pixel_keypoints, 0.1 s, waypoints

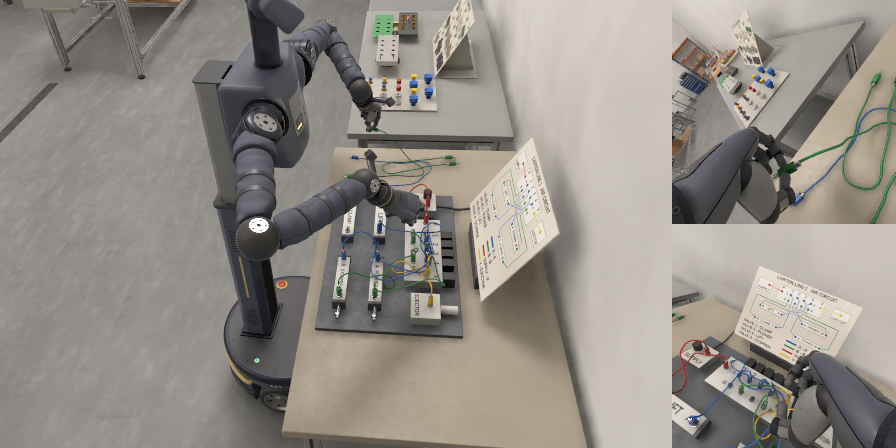R 181 -22 1542, 4 47 88, 100 -4 -3, 11, tips 17 28 106, 17 65 108, 6 43 74, -10 40 66, -21 39 60. L 131 -341 2069, -3 78 62, -41 56 -72, 2, tips 17 -34 106, 19 -57 108, 6 -45 62, -10 -43 56, -22 -42 51. Base. Camera 1250, -4 -75 -66

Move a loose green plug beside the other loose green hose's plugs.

R568452500558487500572486500t500500500i499500500m500500500r500500500l500500500 L555294492550339497552337493t500493496i501509495m500501501r500501500l501501500 B500500500
